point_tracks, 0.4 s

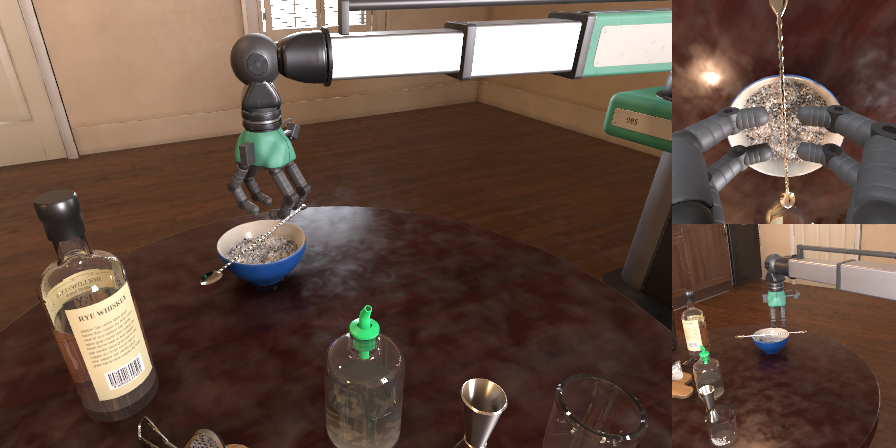R -111 -19 760, 2 88 47, 88 21 -42, 22, tips 18 -19 130, 18 19 130, -18 19 130, -18 -19 130. Camera 444, -2 -88 -47
0: (263.4, 144.1, 0.703)
1: (259.8, 209.6, 0.768)
2: (280.3, 214.6, 0.751)
3: (0.018, -0.019, 0.130)
4: (0.018, 0.019, 0.130)
5: (-0.018, 0.019, 0.130)
6: (-0.018, -0.019, 0.130)

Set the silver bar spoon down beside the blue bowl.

0: (260.4, 113.7, 0.680)
1: (256.9, 183.9, 0.746)
2: (278.0, 188.4, 0.728)
